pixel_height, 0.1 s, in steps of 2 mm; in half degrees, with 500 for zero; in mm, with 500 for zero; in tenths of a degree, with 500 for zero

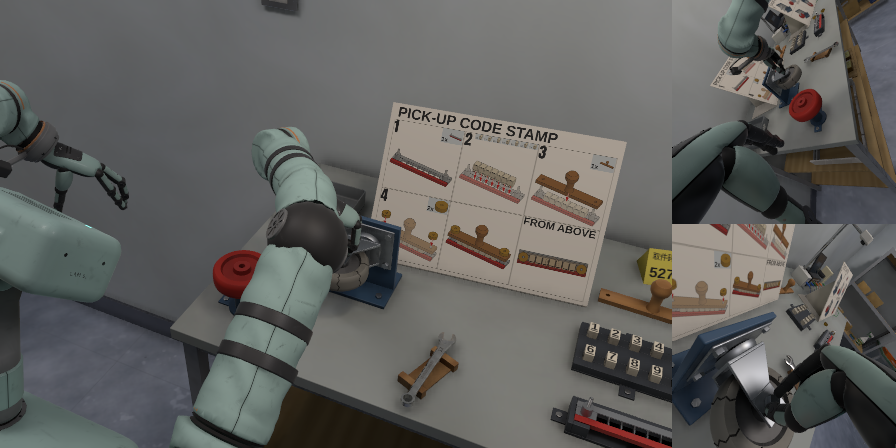R 29 699 859, 0 100 0, 97 0 -26, 2, tips 13 29 104, 13 50 105, 5 37 60. L -373 626 865, 0 100 -1, -96 0 -27, 81, tips 13 10 103, 18 -89 104, 3 -90 105. Base. Camera 1682, 2 60 80, 100 -3 0

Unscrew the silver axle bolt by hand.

R340249491500456500498t501509497i501492497m500500498 L089206528500500500500t500500500i500500500 B500500500
